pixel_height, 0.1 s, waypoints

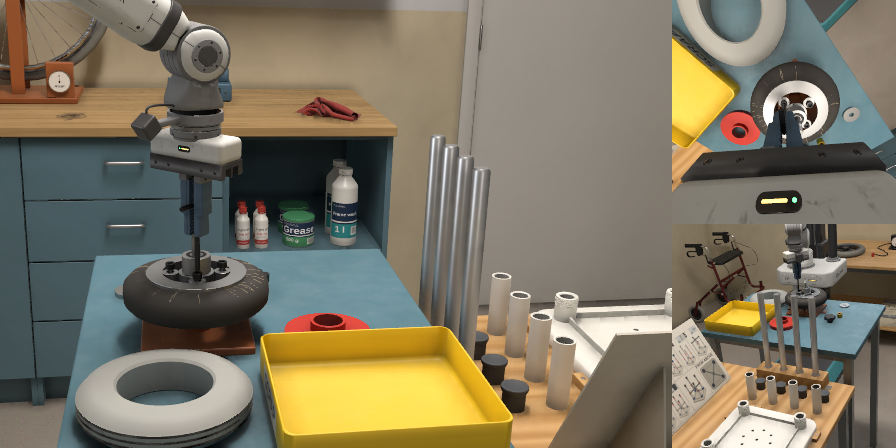R -168 363 1119, 0 100 1, -88 0 47, 5. Base. Camera 534, 1 30 95, 100 -4 0

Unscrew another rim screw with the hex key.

R196225170500587500495 B500500500
